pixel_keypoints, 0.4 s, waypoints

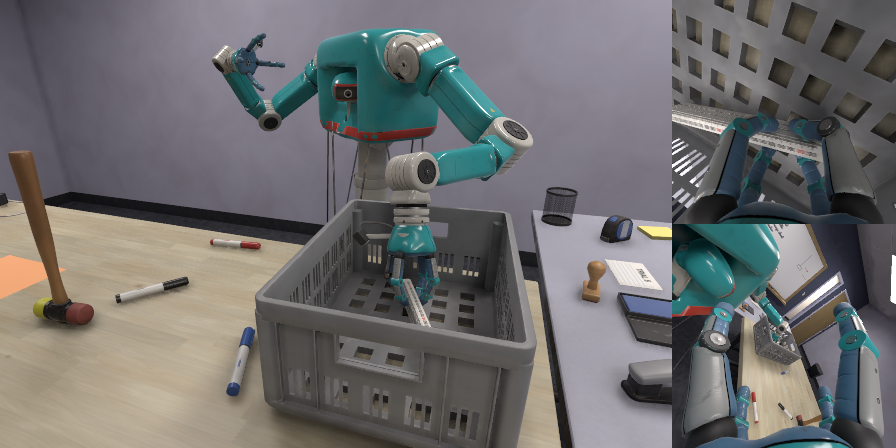R -221 -482 1165, 69 31 -65, -72 18 -67, 126, tips 0 -73 123, 72 0 123, 0 72 123, -72 0 123. L 129 127 672, 0 100 3, -74 -2 67, 20, tips 0 16 122, 17 0 122, 0 -18 123, -19 0 123. Camera 1169, -2 -93 -36

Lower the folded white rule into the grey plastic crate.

R404256500 L574517510566617502580621517t500481489i474499486m498533473r531499479
